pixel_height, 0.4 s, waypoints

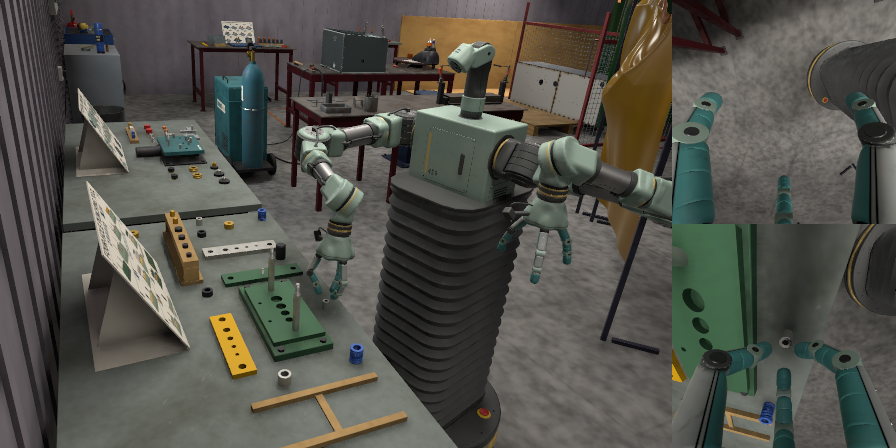R 30 697 1140, -9 98 -16, 99 10 2, 30, tips 0 -24 146, 20 11 146, -20 11 146. L 477 527 1039, -1 100 1, -67 -1 74, 142, tips 0 82 147, 71 -41 147, -71 -41 147. Base. Camera 753, 3 41 91, 100 -7 0

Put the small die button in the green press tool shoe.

R327290055499500500502t500500500i501501500m499501500 L533259226499500499500 B500500500
